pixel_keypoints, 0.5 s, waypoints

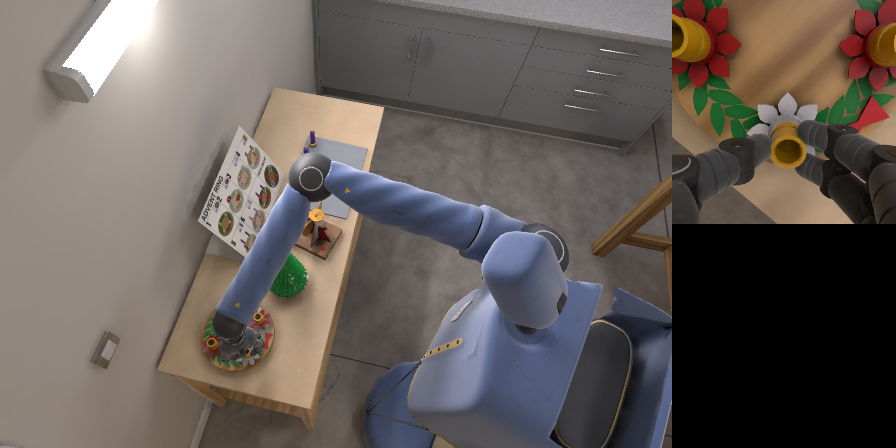R -296 414 1482, -2 49 87, 88 -41 25, 18, tips 0 -21 175, 15 20 177, -15 20 177. Base. Camera 1576, 1 -49 -87

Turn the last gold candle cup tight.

R402673501406685507412690496t500508497i500493498m500493498 B500500500
